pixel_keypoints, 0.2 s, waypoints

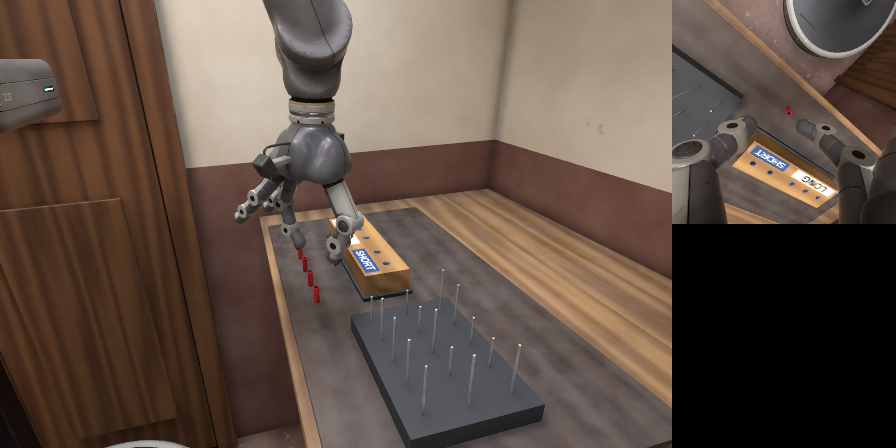R -37 25 592, -3 90 43, -79 -29 54, 45, tips 0 -44 176, 30 125 157, 0 24 178, -30 125 157. Camera 397, -3 -92 -40

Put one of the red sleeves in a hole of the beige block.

R478433556490547562465532542t500512500i500500500m500496500r500500500
